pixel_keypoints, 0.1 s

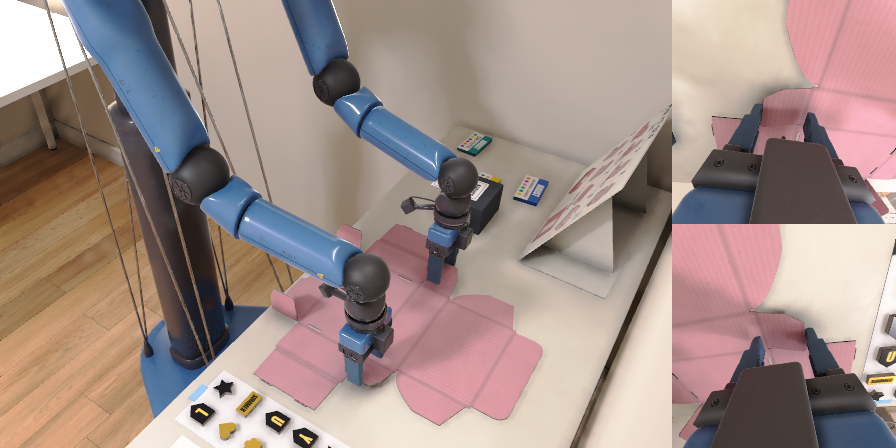R 52 248 1112, 3 74 67, -56 57 -60, 60. L 220 91 1302, -3 80 60, -56 49 -67, 61. Base. Camera 937, 0 -77 -64

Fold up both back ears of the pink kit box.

R527656507538696505515740509 L612502511596585512611557508 B500500500
